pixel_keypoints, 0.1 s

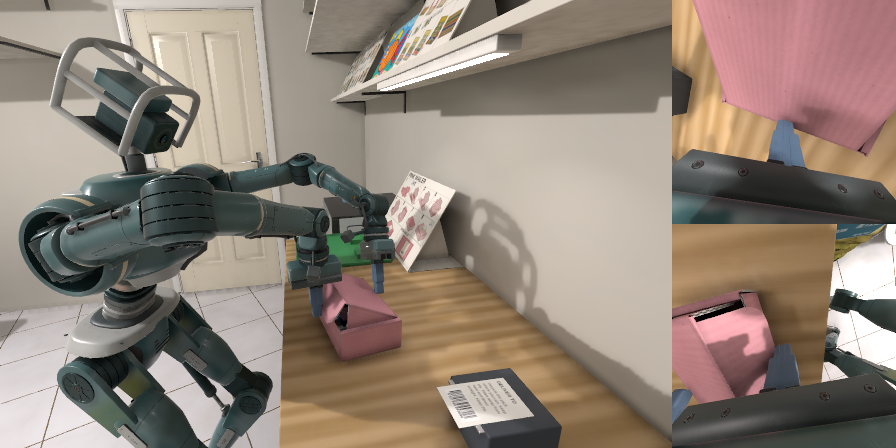R -43 194 761, 4 95 31, -95 13 -27, 0. L 107 161 841, 5 100 -8, -29 9 95, 0. Base. Camera 500, -5 -95 -30

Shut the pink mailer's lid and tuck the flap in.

R480550500489621502478625500 L537528501539599503542600503 B500500500
